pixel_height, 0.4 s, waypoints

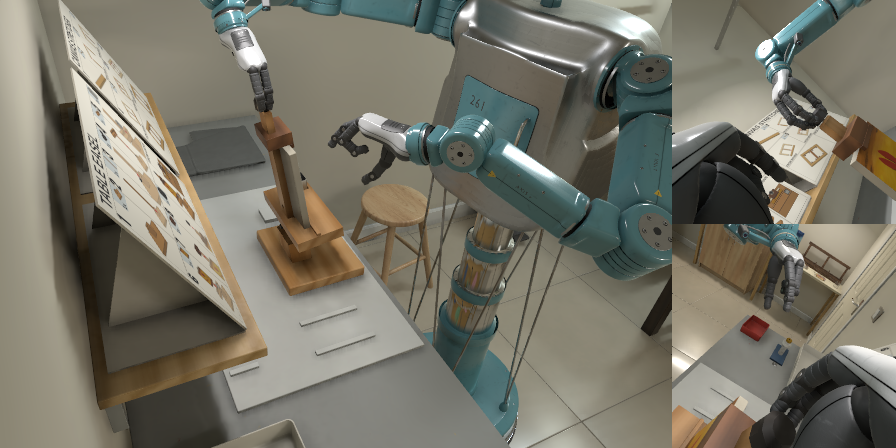R -126 436 991, 18 98 8, 36 1 -93, 32, tips 15 23 125, 21 70 126, 4 70 125. L 48 457 801, -50 82 29, 71 58 -41, 48, tips 15 -4 124, 15 -89 125, 6 -44 74. Camera 895, 3 60 80, 100 -5 0

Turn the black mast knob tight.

R261099458511558504483t501512497i499491498m500497499 L350159437500500500499t500500500i501500500m500500501
